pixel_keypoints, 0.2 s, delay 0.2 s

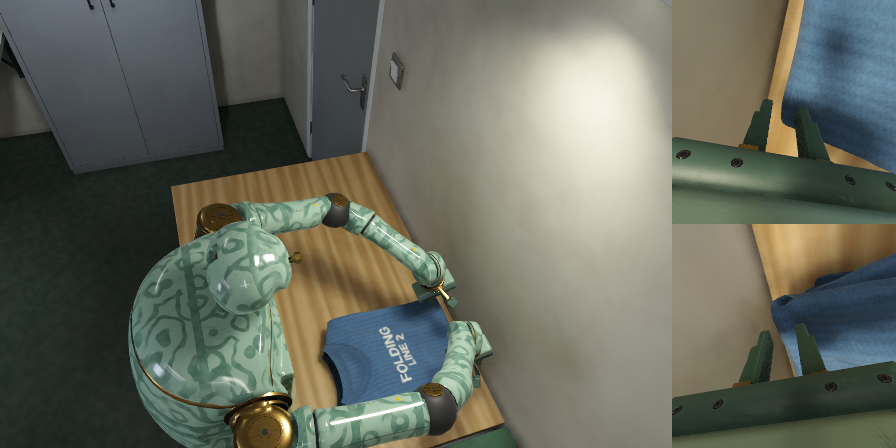R 367 379 1358, 30 52 80, -91 41 7, 27. L 302 224 1482, 29 52 80, -90 43 5, 27. Base. Camera 1381, 5 -64 -77

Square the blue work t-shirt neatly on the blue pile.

R630674471639693475620706472 L595573474588609474606598477 B500500500
